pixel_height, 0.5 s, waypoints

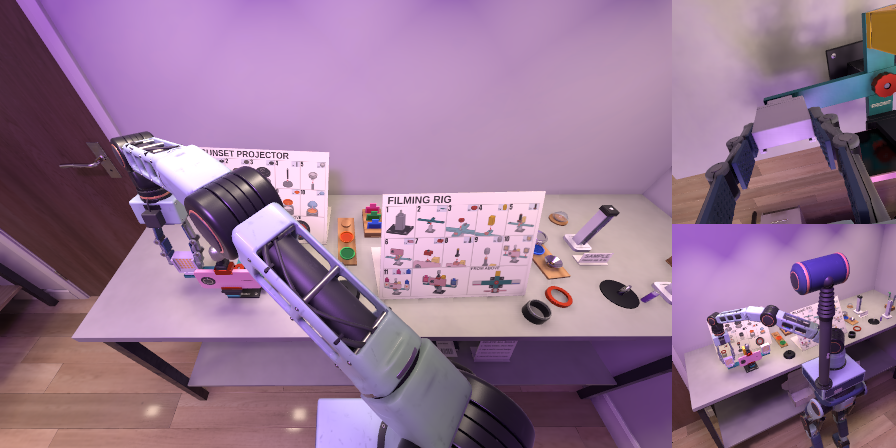R -392 551 421, -1 99 -17, 100 1 0, 57. Base. Head 0 46. Camera 695, 0 72 70, 100 0 0

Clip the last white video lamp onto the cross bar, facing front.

R185256138500500500491
